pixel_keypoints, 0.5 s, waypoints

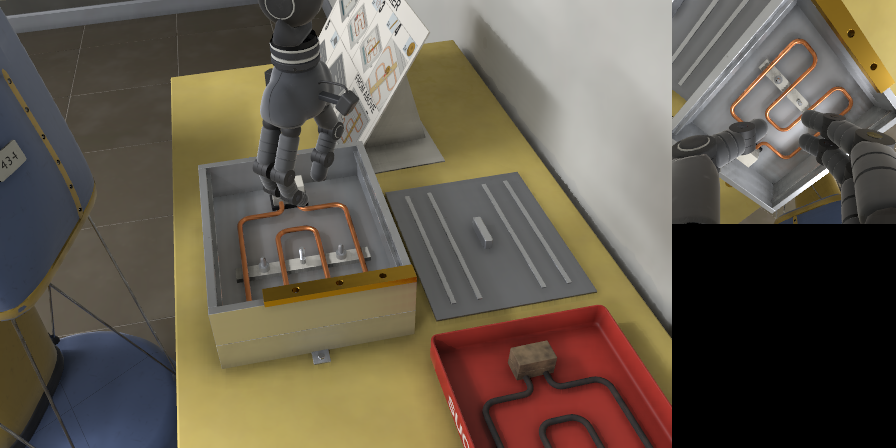R -43 -62 952, 3 77 64, -60 53 -60, 37, tips 0 -30 176, 15 29 178, -15 29 178. Camera 1580, -5 -76 -65

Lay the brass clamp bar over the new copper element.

R488390398493485416494532397t500500500i500501500m500501500
